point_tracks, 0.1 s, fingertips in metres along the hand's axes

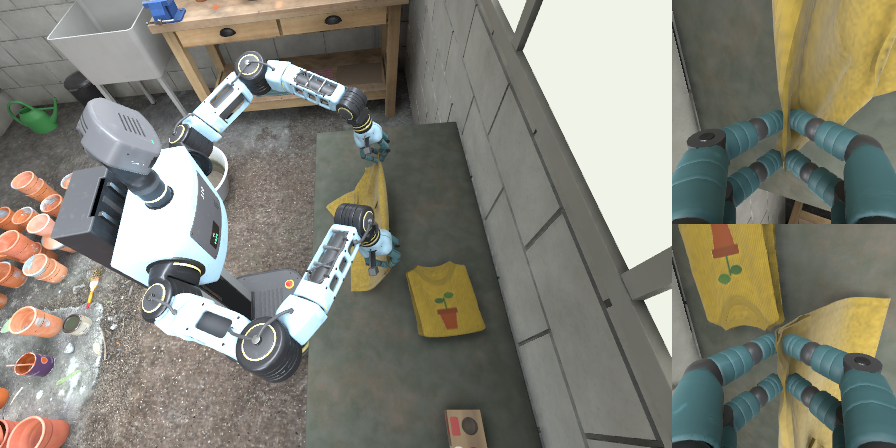R 136 89 865, 44 45 78, -90 21 39, 0, tips 18 -10 129, 19 6 127, -19 8 129, -19 -8 128. L 139 -223 1044, 44 45 77, -90 21 39, 0, tips 19 10 129, 19 -6 128, -19 -8 128, -19 8 129. Base. Camera 1805, -11 -50 -86
0: (370.1, 237.8, 0.772)
1: (389.6, 255.8, 0.861)
2: (382.4, 257.1, 0.869)
3 thumb: (0.018, -0.010, 0.129)
4 index: (0.019, 0.006, 0.127)
5 middle: (-0.019, 0.008, 0.129)
6 ring: (-0.019, -0.008, 0.128)
10: (364.3, 128.5, 0.952)
11: (375.3, 154.7, 1.048)
12: (381.1, 152.9, 1.041)
13 thumb: (0.019, 0.010, 0.129)
14 index: (0.019, -0.006, 0.128)
15 middle: (-0.019, -0.008, 0.128)
16 ring: (-0.019, 0.008, 0.129)
base: (0.000, 0.000, 0.000)

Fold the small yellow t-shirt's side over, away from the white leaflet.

0: (374.8, 241.0, 0.786)
1: (393.7, 258.4, 0.875)
2: (386.6, 259.6, 0.883)
3 thumb: (0.019, 0.014, 0.115)
4 index: (0.019, -0.025, 0.104)
5 middle: (-0.019, -0.026, 0.103)
6 ring: (-0.019, 0.025, 0.103)
10: (368.3, 132.6, 0.965)
11: (378.8, 158.0, 1.062)
12: (384.7, 156.2, 1.054)
13 thumb: (0.019, -0.014, 0.114)
14 index: (0.019, 0.025, 0.104)
15 middle: (-0.019, 0.026, 0.102)
16 ring: (-0.019, -0.026, 0.103)
